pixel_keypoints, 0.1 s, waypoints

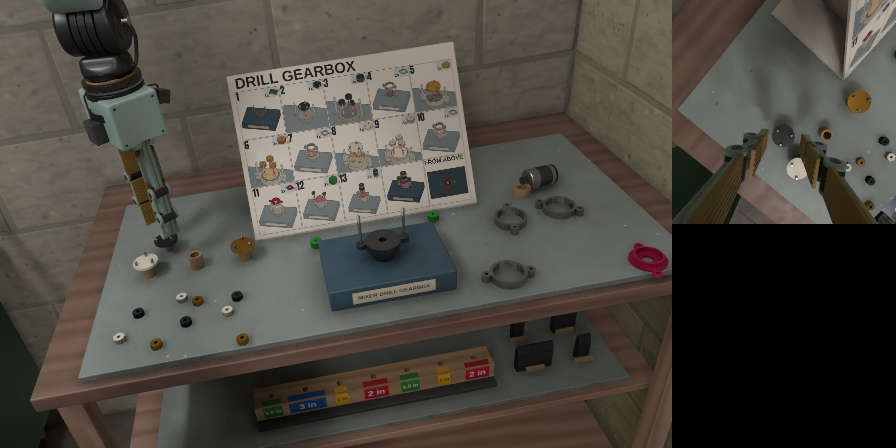R -316 -13 1049, 11 82 56, 66 36 -66, 55. Camera 637, -11 -82 -56

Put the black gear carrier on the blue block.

R305406507315483506335505507
